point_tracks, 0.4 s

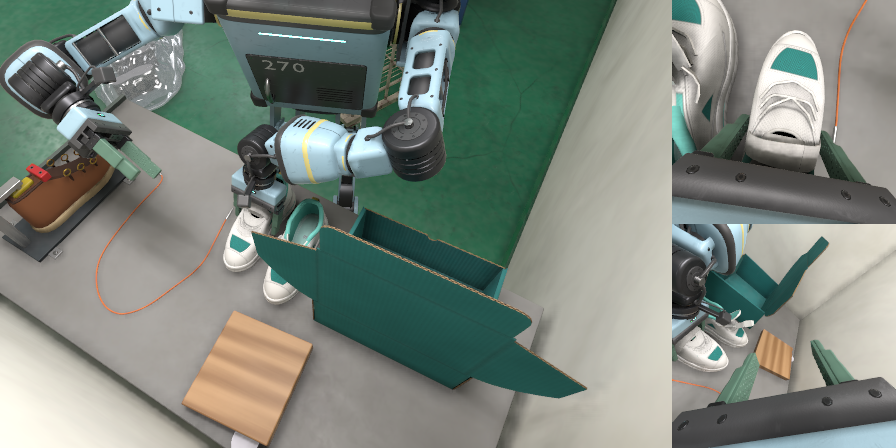R -322 -89 726, 74 67 8, -2 14 -99, 69. L -182 -10 1013, -16 68 71, -88 -43 21, 89. Base. Camera 1747, 3 -50 -87
0: (84.6, 119.5, 0.717)
1: (152.7, 169.0, 0.771)
2: (127.9, 170.1, 0.682)
10: (258.3, 179.5, 0.927)
11: (236.8, 208.6, 1.024)
12: (276.2, 228.8, 1.001)
base: (0.000, 0.000, 0.000)

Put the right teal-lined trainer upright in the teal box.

0: (84.7, 119.6, 0.717)
1: (152.8, 169.0, 0.771)
2: (127.9, 170.1, 0.682)
10: (257.9, 177.5, 0.921)
11: (240.0, 208.8, 1.016)
12: (272.1, 225.3, 0.997)
